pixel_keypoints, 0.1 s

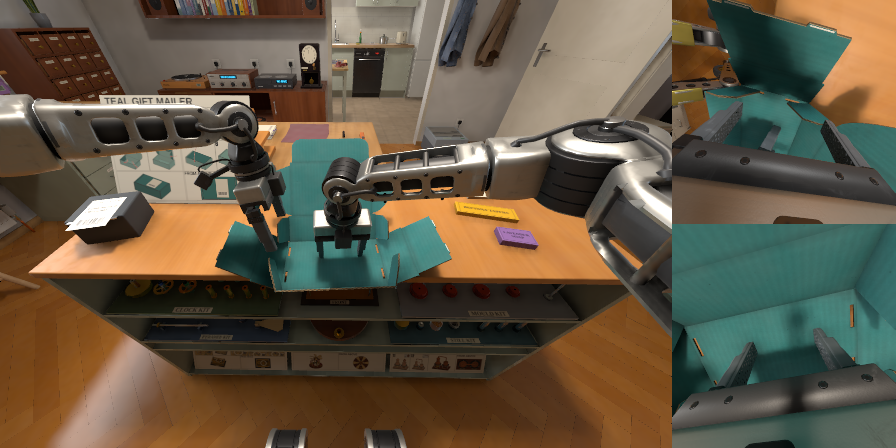R 11 64 525, -1 64 77, 100 -4 4, 80. L -128 6 476, 16 79 59, -4 -59 81, 110. Base. Head 0 42. Camera 414, 0 -75 -67

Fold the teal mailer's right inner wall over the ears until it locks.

R505495517484546513525543513 L419429508444480506433536508 B500500500 E501499
